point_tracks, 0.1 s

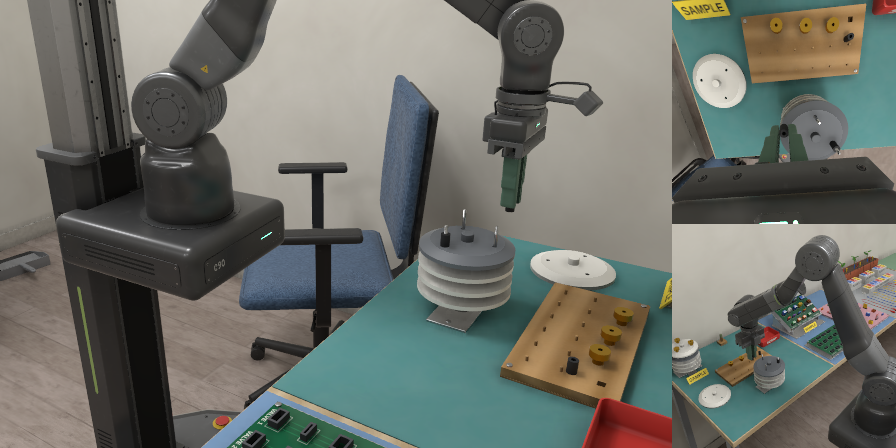R 249 -39 893, 0 92 39, -53 33 -78, 12. Base. Camera 480, 0 -92 -39
0: (519.7, 111.7, 0.847)
1: (513.7, 192.1, 0.906)
2: (506.7, 198.8, 0.881)
base: (0.000, 0.000, 0.000)

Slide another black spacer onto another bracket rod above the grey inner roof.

0: (488.1, 99.5, 0.849)
1: (483.3, 180.9, 0.907)
2: (476.4, 186.5, 0.885)
